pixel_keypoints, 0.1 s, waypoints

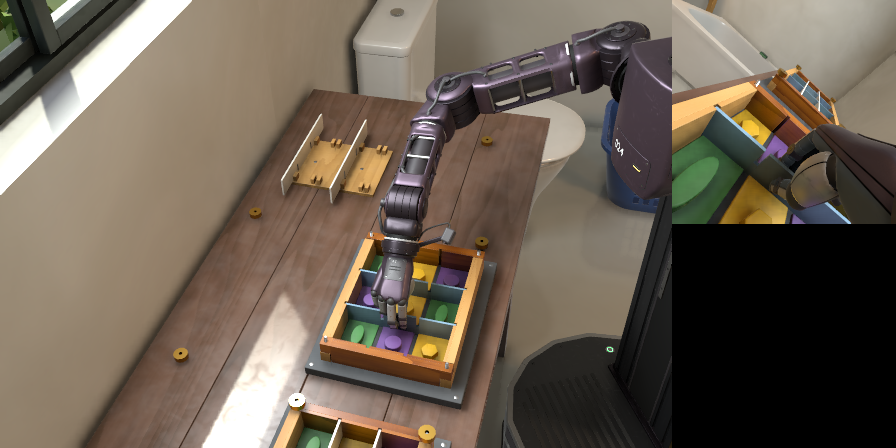R 112 168 1346, 5 82 56, -31 55 -78, 0, tips 13 35 103, 19 45 105, 5 45 105, -8 36 47, -18 35 42. Base. Camera 1076, -7 -74 -67

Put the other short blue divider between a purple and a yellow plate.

R562562500564637501561648501t500498500i500501500m500501500r500500500l501499501 B500500500
